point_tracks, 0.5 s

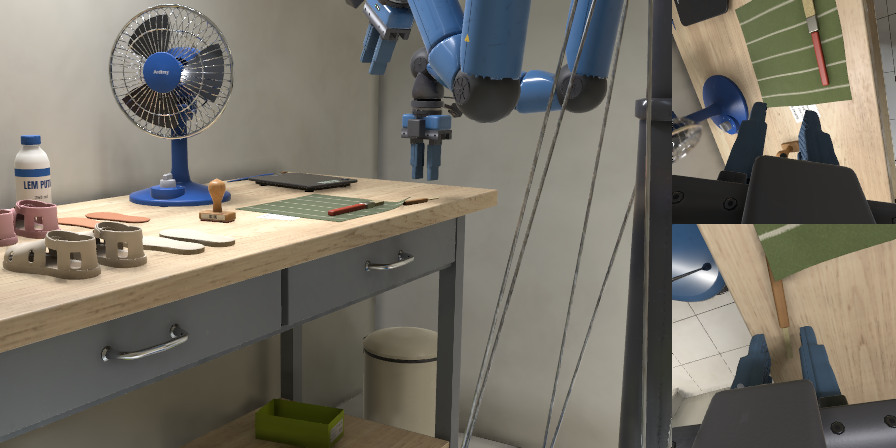R 186 -105 1853, -1 99 17, -75 -12 65, 28. L 68 -292 1601, -25 76 61, 36 65 -67, 30. Base. Camera 1124, 1 -99 -17
0: (425.9, 114.9, 1.833)
1: (433.6, 173.7, 1.837)
2: (414.9, 171.8, 1.868)
10: (391.6, 0.5, 1.528)
11: (378.0, 68.4, 1.584)
12: (367.1, 53.5, 1.618)
base: (0.000, 0.000, 0.000)

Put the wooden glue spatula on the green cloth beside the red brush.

0: (421.1, 126.6, 1.827)
1: (429.3, 185.6, 1.831)
2: (410.9, 183.5, 1.863)
10: (391.2, 0.5, 1.528)
11: (377.7, 68.5, 1.584)
12: (366.8, 53.6, 1.617)
